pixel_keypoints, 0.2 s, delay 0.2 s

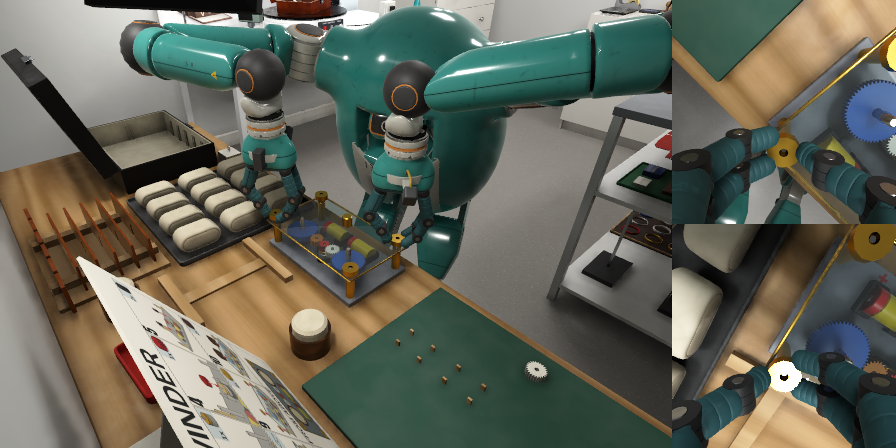R -107 -23 764, 1 82 57, 97 14 -22, 13, tips 0 -17 145, 12 14 146, -12 12 146. L 99 18 698, 1 82 57, -100 -3 6, 13, tips 0 17 145, 12 -12 146, -12 -13 146. Base. Camera 1291, -1 -82 -57

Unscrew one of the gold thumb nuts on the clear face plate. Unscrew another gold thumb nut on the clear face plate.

R432384500434482488444476511t500520491i500484493m500485493 L566416500557520489564510510t500480491i500515493m500516493 B500500500
